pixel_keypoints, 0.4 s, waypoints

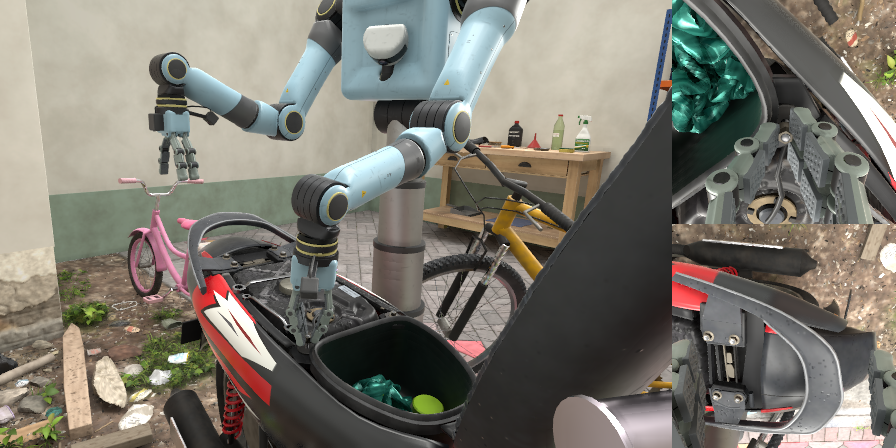R -361 -105 1004, -3 97 22, -69 -18 70, 104. L -44 182 728, -10 94 32, -99 -12 5, 8. Camera 1057, 3 -97 -22

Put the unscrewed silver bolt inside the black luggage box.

R337348500 L478563503466663497477662508
